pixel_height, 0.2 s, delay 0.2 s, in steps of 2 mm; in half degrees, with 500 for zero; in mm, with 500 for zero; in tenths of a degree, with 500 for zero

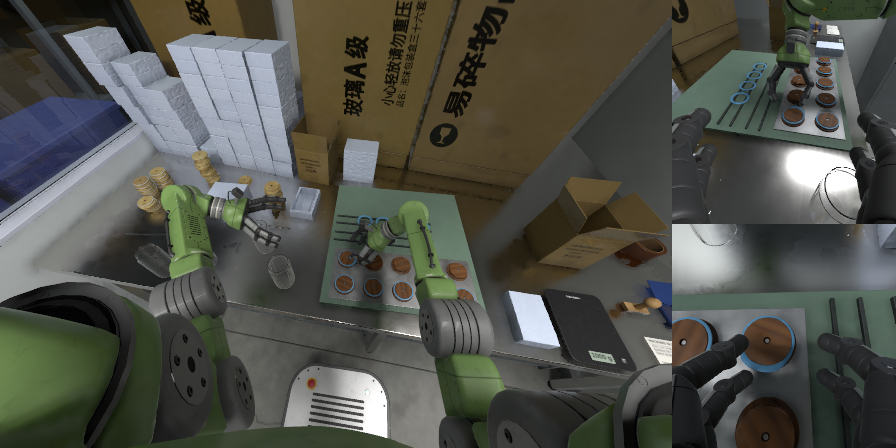R 73 688 419, -58 81 7, 12 0 99, 60, tips 19 -38 147, 18 38 147, -18 39 147, -18 -38 146. L -176 532 423, 91 40 4, 4 1 -100, 126, tips 19 73 146, 18 -73 147, -18 -73 147, -18 73 147. Base. Camera 1510, 0 79 61, 100 0 0

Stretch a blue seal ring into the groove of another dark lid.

R353248406500500500501t500500500i500501500m500500500r500500500 L277220489500500500500t500500500i500500500m500500500r500500500 B500500500
